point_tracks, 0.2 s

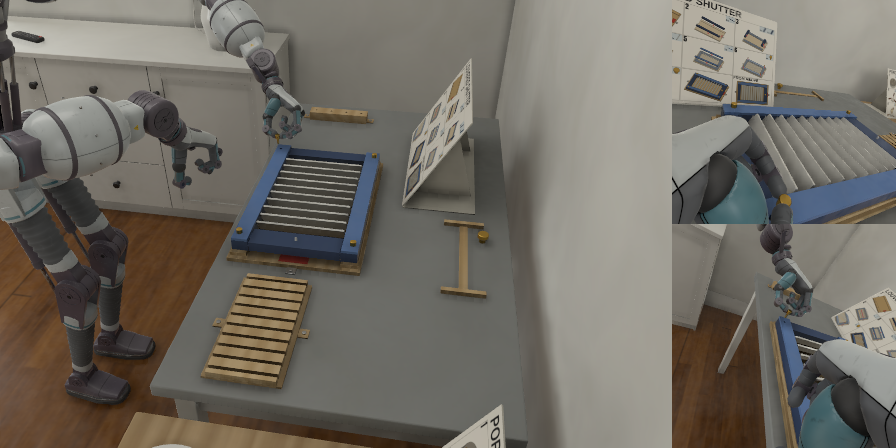R -328 -108 1480, -1 81 59, 61 -46 64, 29, tips 24 24 134, 24 93 136, 9 55 93. L -166 -245 1769, -25 95 -16, -95 -20 25, 1, tips 24 -42 134, 27 -71 136, 9 -56 79. Base. Camera 1736, 0 -81 -59
0: (192.7, 133.6, 1.410)
1: (190.9, 182.5, 1.464)
2: (206.4, 174.1, 1.496)
3: (0.024, 0.024, 0.134)
4: (0.024, 0.093, 0.136)
5: (0.009, 0.055, 0.093)
10: (288.4, 99.6, 1.789)
11: (274.1, 137.4, 1.772)
12: (280.8, 138.6, 1.766)
13: (0.024, -0.042, 0.134)
14: (0.027, -0.071, 0.136)
15: (0.009, -0.056, 0.079)
base: (0.000, 0.000, 0.000)

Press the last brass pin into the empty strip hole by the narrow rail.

0: (210.9, 127.1, 1.451)
1: (208.8, 175.0, 1.505)
2: (223.6, 166.9, 1.537)
4: (0.025, 0.094, 0.135)
5: (0.009, 0.054, 0.092)
10: (289.1, 101.4, 1.790)
11: (275.3, 139.4, 1.773)
12: (281.9, 140.5, 1.767)
13: (0.026, -0.052, 0.129)
14: (0.029, -0.061, 0.130)
